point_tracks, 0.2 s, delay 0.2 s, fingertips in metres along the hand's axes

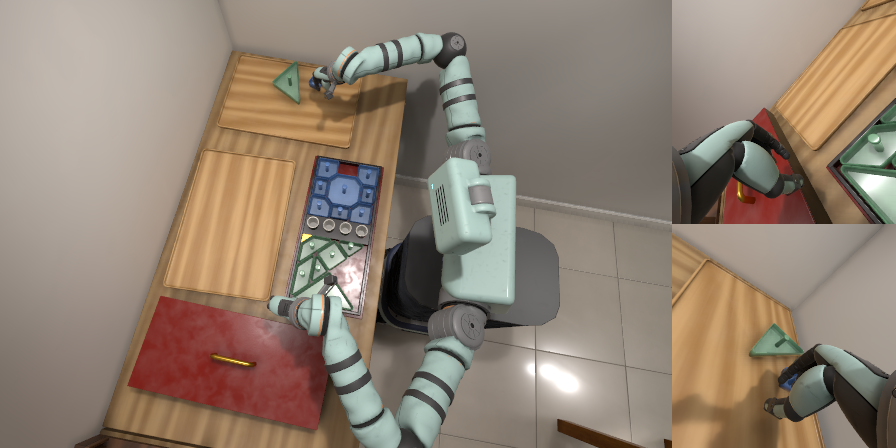R -43 -417 1084, -3 32 95, -68 -70 22, 13, tips 12 21 105, 13 58 105, 6 36 62. L -120 200 826, -3 31 95, 98 18 -3, 14, tips 12 -21 105, 13 -58 105, 5 -37 62. Base. Camera 978, 3 -31 -95
0: (321.1, 61.8, 0.971)
1: (325.0, 94.2, 1.081)
2: (317.9, 87.7, 1.088)
3 thumb: (0.012, 0.021, 0.105)
4 index: (0.013, 0.058, 0.105)
5 middle: (0.006, 0.036, 0.062)
10: (278.8, 301.2, 0.712)
11: (291.9, 307.3, 0.825)
12: (278.0, 304.6, 0.826)
13 thumb: (0.012, -0.021, 0.105)
14 index: (0.013, -0.058, 0.105)
15 middle: (0.005, -0.037, 0.062)
base: (0.000, 0.000, 0.000)

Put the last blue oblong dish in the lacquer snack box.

0: (316.1, 40.2, 1.002)
1: (319.4, 74.1, 1.111)
2: (314.4, 66.6, 1.120)
4 index: (0.012, 0.058, 0.105)
5 middle: (0.006, 0.037, 0.061)
10: (278.7, 301.2, 0.712)
11: (291.8, 307.2, 0.826)
12: (278.0, 304.6, 0.826)
13 thumb: (0.013, -0.021, 0.105)
